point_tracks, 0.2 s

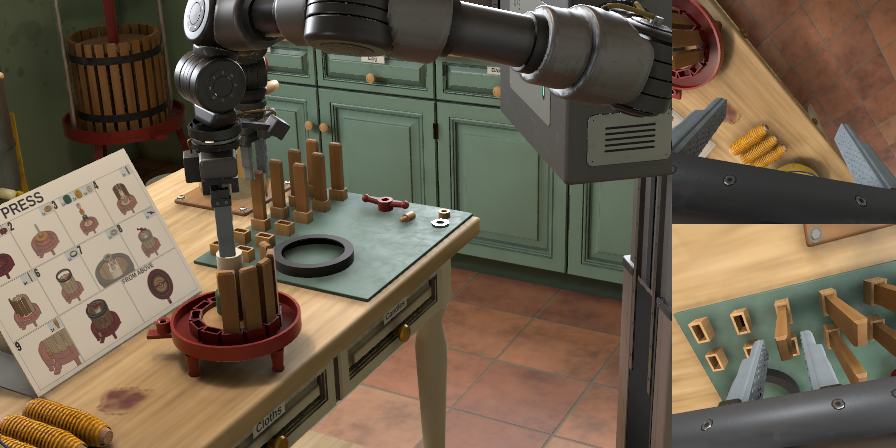R -164 -109 2287, 6 92 39, 52 -36 77, 34. L -149 8 1511, 6 92 39, 12 38 -92, 110. Base. Camera 916, -6 -92 -39
0: (249.5, 113.3, 2.241)
1: (247.1, 173.9, 2.267)
2: (262.4, 165.2, 2.308)
10: (215.9, 144.8, 1.464)
11: (226.1, 248.3, 1.451)
12: (223.6, 211.2, 1.571)
base: (0.000, 0.000, 0.000)

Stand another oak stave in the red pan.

0: (250.3, 117.5, 2.244)
1: (252.5, 175.2, 2.283)
2: (258.2, 171.9, 2.299)
10: (215.8, 145.1, 1.464)
11: (226.1, 248.6, 1.451)
12: (223.5, 211.5, 1.570)
